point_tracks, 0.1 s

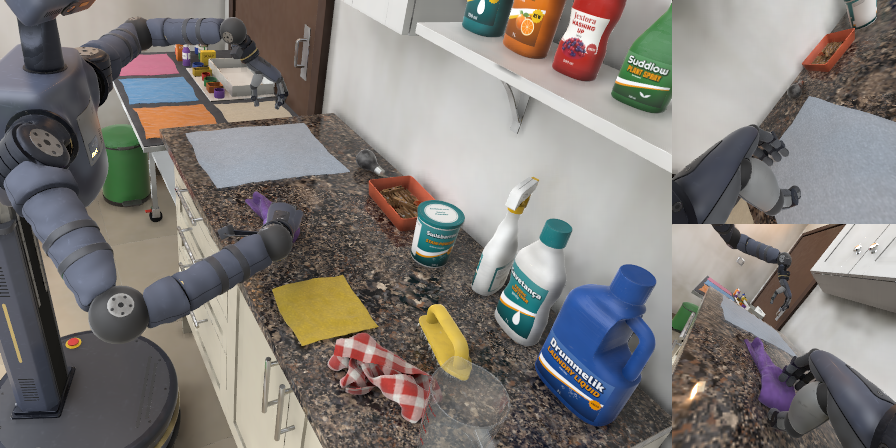R -137 17 1290, -7 40 91, 12 -91 40, 40, tips 15 19 124, 21 74 125, 4 75 125, -12 76 121, -28 77 109. L -204 -358 1623, -12 82 56, -99 -7 -12, 45, tips 15 -17 124, 21 -76 125, 4 -77 125, -13 -77 122, -28 -78 109. Base. Camera 1509, 12 -82 -56
0: (275.1, 208.8, 1.180)
1: (274.7, 242.1, 1.278)
2: (278.8, 218.8, 1.302)
3: (0.015, 0.019, 0.124)
4: (0.021, 0.074, 0.125)
5: (0.004, 0.075, 0.125)
6: (-0.012, 0.076, 0.121)
7: (-0.028, 0.077, 0.109)
10: (268.5, 62.5, 1.555)
11: (255.3, 101.2, 1.619)
12: (277.2, 103.3, 1.626)
13: (0.015, -0.017, 0.124)
14: (0.021, -0.076, 0.125)
15: (0.004, -0.077, 0.125)
16: (-0.013, -0.077, 0.122)
17: (-0.028, -0.078, 0.109)
base: (0.000, 0.000, 0.000)

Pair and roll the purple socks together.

0: (274.8, 210.4, 1.181)
1: (275.0, 240.8, 1.282)
2: (278.5, 220.1, 1.302)
3: (0.015, 0.023, 0.124)
4: (0.021, 0.069, 0.125)
5: (0.004, 0.070, 0.125)
6: (-0.012, 0.071, 0.121)
7: (-0.028, 0.073, 0.109)
14: (0.021, -0.077, 0.125)
16: (-0.013, -0.077, 0.121)
